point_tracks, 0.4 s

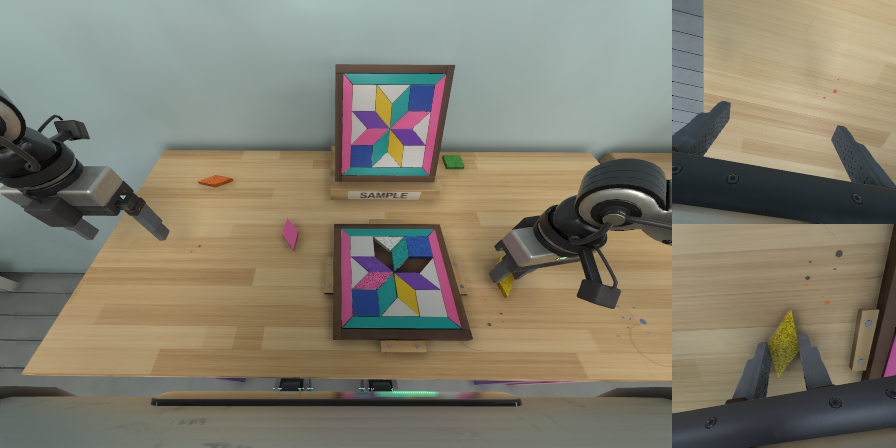R 306 88 435, 0 58 82, -99 13 -10, 30. L -347 12 399, 0 57 82, 100 1 -1, 110. Base. Head 0 55. Camera 1286, 0 -57 -82
0: (556.4, 237.0, 0.337)
1: (519.1, 270.4, 0.437)
2: (493.3, 274.7, 0.432)
10: (54.0, 177.2, 0.301)
11: (162.6, 231.0, 0.398)
12: (83.7, 230.2, 0.399)
base: (0.000, 0.000, 0.000)
head: (0.001, 0.960)

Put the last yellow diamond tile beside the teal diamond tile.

0: (561.8, 226.6, 0.319)
1: (518.3, 264.2, 0.420)
2: (498.2, 267.9, 0.416)
10: (54.0, 177.2, 0.301)
11: (162.5, 231.0, 0.399)
12: (83.6, 230.2, 0.399)
